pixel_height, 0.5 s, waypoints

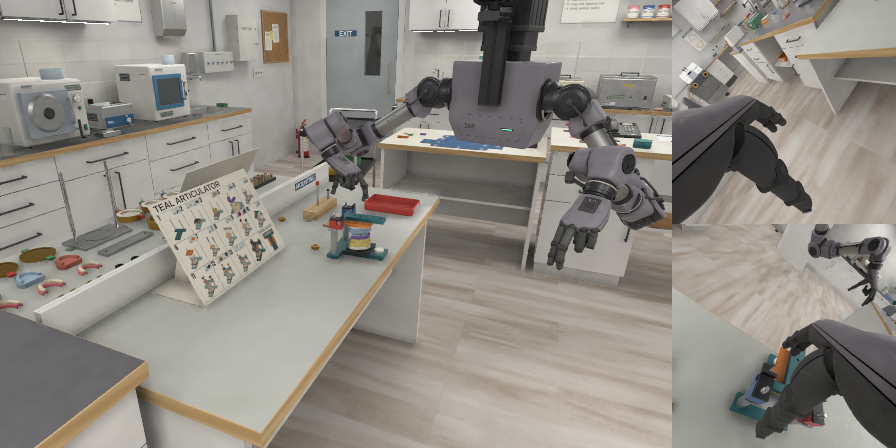R 43 463 1433, -1 100 2, 89 2 -45, 96, tips 15 -11 123, 26 106 124, 5 105 126, -11 40 66, -27 38 59. L 518 436 909, 0 100 0, 76 0 65, 96, tips 15 10 124, 26 -103 125, 5 -104 125, -11 -40 66, -27 -37 59. Base. Camera 650, 0 37 93, 100 0 0

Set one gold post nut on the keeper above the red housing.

R348193187t500499500i500500500m500501500r500500500l500500500 L566254214t500500500i500500500m500500500r500500500l500500500 B460507500
